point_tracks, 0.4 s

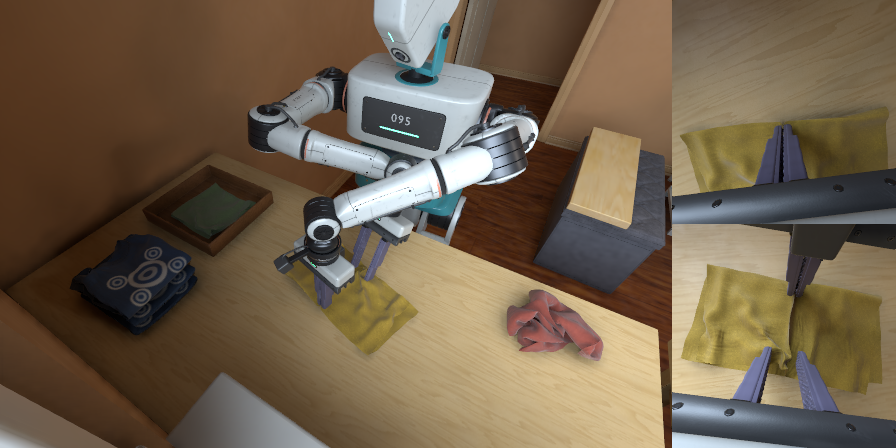R 63 108 824, -27 83 48, -69 -52 51, 38. L -26 173 777, -1 70 71, -69 -52 50, 2. Base. Camera 690, 0 -70 -71
0: (378.0, 226.6, 0.767)
1: (370.3, 275.3, 0.810)
2: (352.7, 261.2, 0.839)
10: (322.6, 267.0, 0.691)
11: (320.4, 296.4, 0.782)
12: (327.0, 302.5, 0.771)
base: (0.000, 0.000, 0.000)

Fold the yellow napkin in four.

0: (379.2, 224.1, 0.764)
1: (372.2, 273.7, 0.806)
2: (353.2, 258.6, 0.838)
10: (322.6, 267.0, 0.691)
11: (320.6, 296.6, 0.782)
12: (326.7, 302.3, 0.772)
